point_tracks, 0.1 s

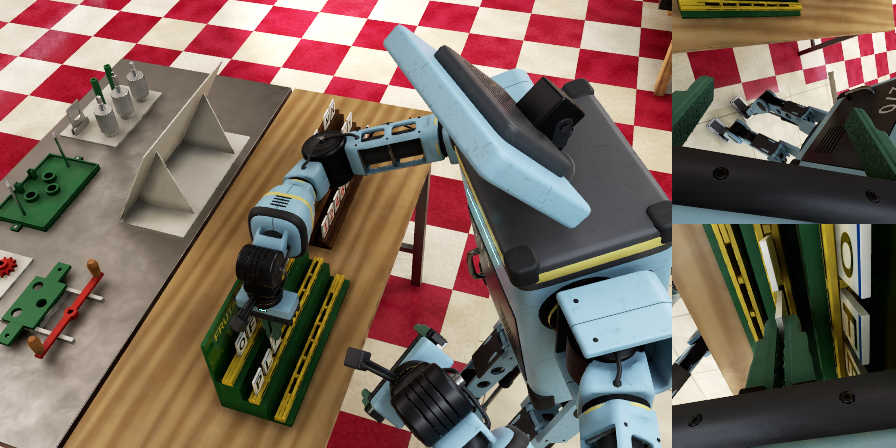R -125 218 1336, 5 69 72, -95 -20 26, 4. L 86 202 956, -10 -1 99, 63 -77 6, 110. Base. Camera 1253, -4 -68 -73
0: (265.6, 294.7, 1.249)
1: (278.4, 332.4, 1.333)
2: (267.5, 329.5, 1.339)
10: (413.1, 383.9, 0.836)
11: (422.9, 327.8, 0.959)
12: (366.3, 398.2, 0.952)
base: (0.000, 0.000, 0.000)

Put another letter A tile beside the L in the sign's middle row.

0: (264.5, 295.9, 1.250)
1: (276.9, 332.8, 1.335)
2: (267.8, 330.4, 1.340)
10: (413.3, 383.8, 0.836)
11: (423.1, 327.7, 0.959)
12: (366.5, 398.2, 0.952)
